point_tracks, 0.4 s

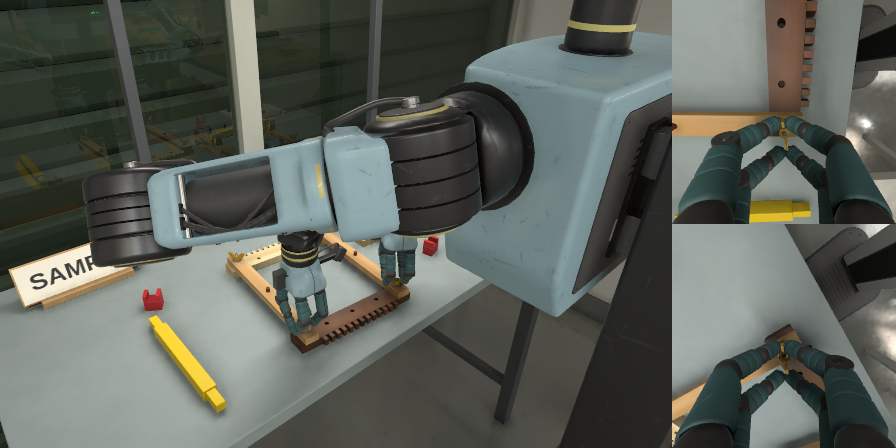R 117 103 986, -1 86 51, 10 50 -86, 2, tips 18 -10 131, 19 8 131, -19 8 131, -19 -7 130. L -59 170 871, -1 86 51, 59 41 -69, 2, tips 19 8 131, 19 -10 131, -19 -6 130, -19 9 131. Base. Camera 641, 1 -86 -50
0: (398.1, 223.0, 0.925)
1: (392.8, 271.8, 0.996)
2: (395.0, 278.2, 0.977)
3: (0.018, -0.010, 0.131)
4: (0.019, 0.008, 0.131)
5: (-0.019, 0.008, 0.131)
6: (-0.019, -0.007, 0.130)
10: (299.2, 263.7, 0.810)
11: (304.6, 323.2, 0.863)
12: (297.9, 316.4, 0.878)
13: (0.019, 0.008, 0.131)
14: (0.019, -0.010, 0.131)
15: (-0.019, -0.006, 0.130)
16: (-0.019, 0.009, 0.131)
base: (0.000, 0.000, 0.000)

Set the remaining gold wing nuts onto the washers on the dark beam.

0: (398.1, 223.3, 0.925)
1: (392.2, 270.2, 1.001)
2: (395.7, 280.5, 0.971)
3: (0.019, -0.016, 0.131)
4: (0.019, 0.016, 0.131)
5: (-0.019, 0.015, 0.131)
6: (-0.019, -0.015, 0.130)
10: (299.1, 264.0, 0.810)
11: (306.6, 325.5, 0.859)
12: (295.9, 314.8, 0.883)
13: (0.019, 0.015, 0.131)
14: (0.019, -0.015, 0.131)
15: (-0.019, -0.015, 0.131)
16: (-0.019, 0.015, 0.131)
